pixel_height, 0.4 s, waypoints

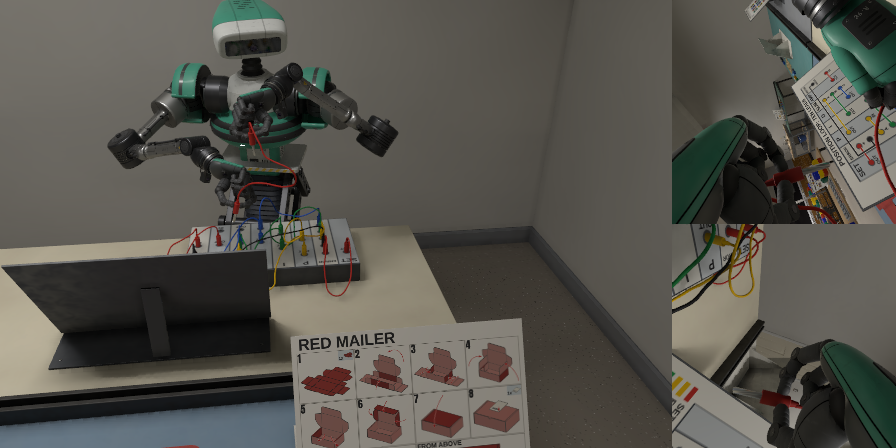R -244 660 1301, 12 45 -88, 99 3 15, 2, tips 18 33 107, 23 56 108, 7 45 63, -10 42 56, -22 41 51. L -198 477 1294, 14 43 -89, 99 0 15, 2, tips 17 -34 107, 19 -57 109, 7 -46 63, -10 -43 55, -22 -42 51. Base. Camera 924, 0 48 88, 100 0 0

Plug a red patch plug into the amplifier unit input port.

R198204261500507498498t501511494i499489493m500500500r500501500l501499500 L242174354500522500498t500494497i500508495m500500500r500500500l500500500 B500500500
